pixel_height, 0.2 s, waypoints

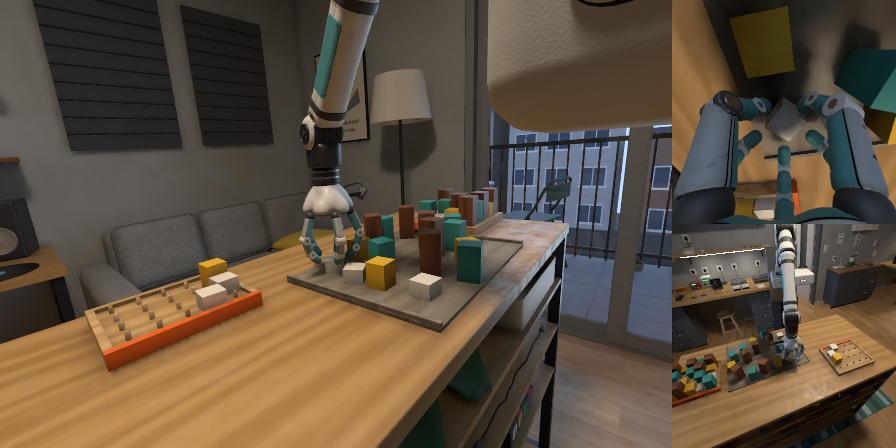R -25 209 658, 0 100 0, -30 0 -96, 59, tips 0 -38 146, 36 -11 146, 22 30 147, -22 31 146, -36 -12 146. Base. Camera 257, -2 22 98, 100 8 0

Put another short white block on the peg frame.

R332258035500499500483t500510500i490503500m493491500r506491500l510503500 B500500500
